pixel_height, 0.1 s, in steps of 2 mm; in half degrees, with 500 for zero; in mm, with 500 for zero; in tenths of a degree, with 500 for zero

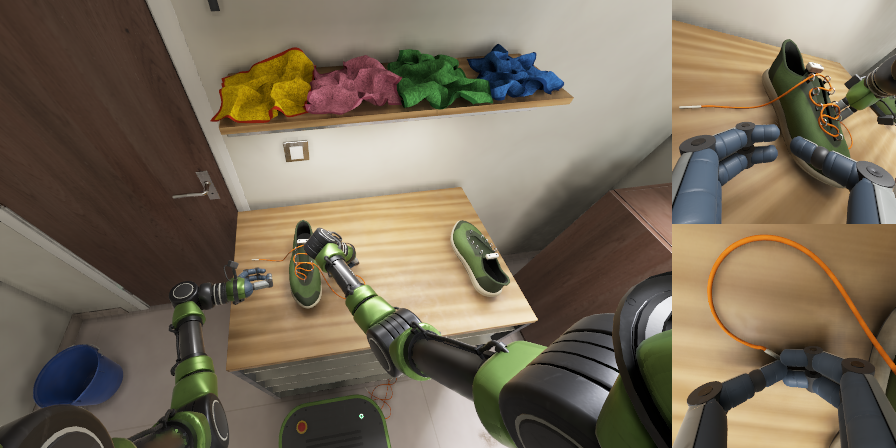R 23 904 460, 1 100 0, -93 1 -36, 0, tips 0 -6 129, 12 5 131, -12 5 131. L -215 814 407, 58 50 65, 81 -42 -41, 10, tips 0 14 130, 12 -13 130, -12 -13 131. Base. Camera 1787, 0 80 60, 100 0 0

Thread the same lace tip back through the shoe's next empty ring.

R341271441500500500512t500491501i500509500m500509500 L267273487500500500501t500500500i500500500m500500500
